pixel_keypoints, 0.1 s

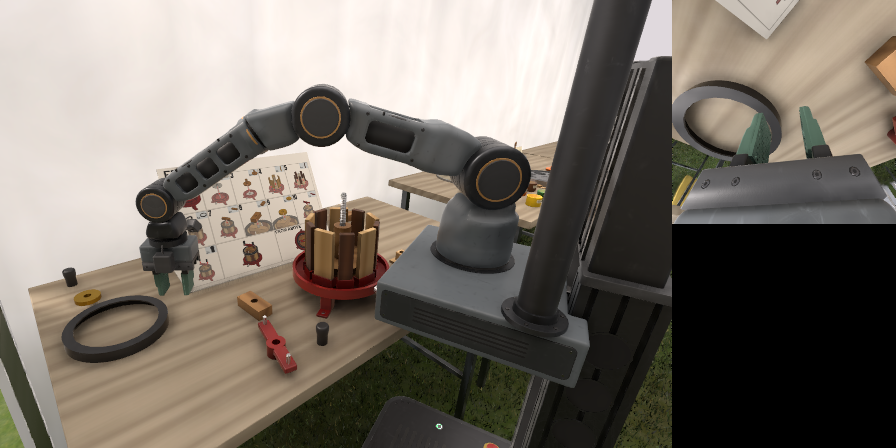R -331 128 777, -3 92 39, 100 0 7, 38. Base. Camera 500, 3 -92 -38

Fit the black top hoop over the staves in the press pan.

R320534478312615474346611482 B500500500
